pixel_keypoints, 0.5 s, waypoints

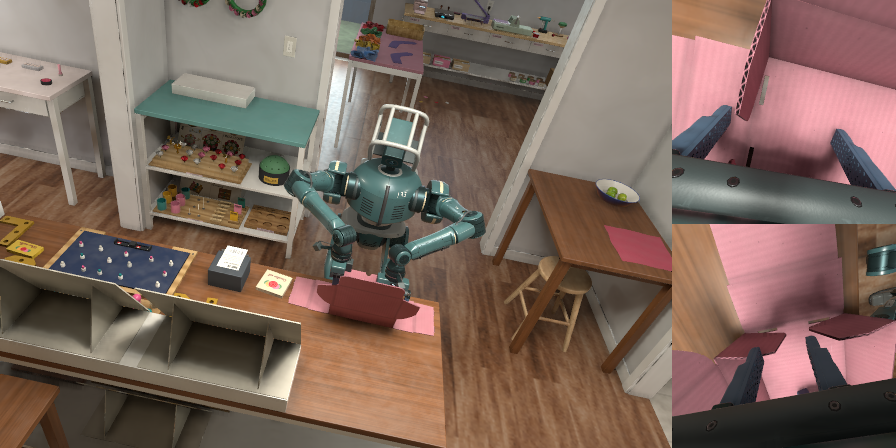R -2 208 1658, -14 81 56, 14 -55 83, 47. L 176 297 1696, -19 92 34, -98 -21 2, 110. Base. Camera 1233, 16 -79 -59

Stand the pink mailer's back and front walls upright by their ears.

R502557481496602497501574495 L556584503529622504565634505 B500500500
